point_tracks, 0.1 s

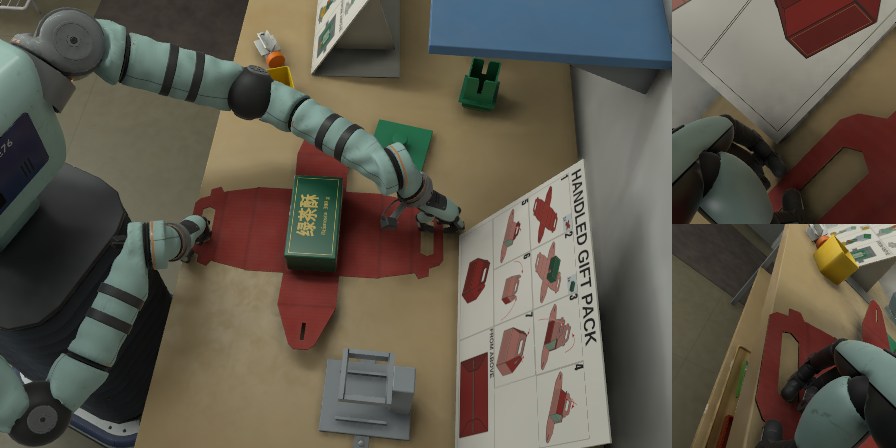R -259 44 1250, 2 51 86, 46 -77 44, 11, tips 14 22 91, 15 55 92, 6 37 59. L 192 14 1258, 2 51 86, -100 -6 6, 5, tips 15 -27 90, 15 -53 91, 5 -36 58. Base. Camera 1090, -2 -51 -86
0: (182.9, 213.1, 1.146)
1: (192.2, 252.9, 1.243)
2: (201.4, 239.8, 1.257)
3: (0.014, 0.022, 0.091)
4: (0.015, 0.055, 0.092)
5: (0.006, 0.037, 0.059)
10: (444.8, 195.9, 1.155)
11: (430.2, 230.1, 1.259)
12: (443.8, 230.9, 1.257)
13: (0.015, -0.027, 0.090)
14: (0.015, -0.053, 0.091)
15: (0.005, -0.036, 0.058)
base: (0.000, 0.000, 0.000)

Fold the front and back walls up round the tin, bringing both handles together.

0: (183.2, 213.4, 1.147)
1: (194.1, 250.8, 1.246)
2: (200.0, 242.5, 1.255)
3: (0.014, 0.026, 0.090)
4: (0.015, 0.050, 0.090)
5: (0.005, 0.037, 0.059)
10: (444.4, 196.2, 1.155)
11: (431.5, 230.4, 1.259)
12: (442.2, 231.0, 1.258)
13: (0.016, -0.033, 0.088)
14: (0.016, -0.046, 0.088)
15: (0.005, -0.036, 0.056)
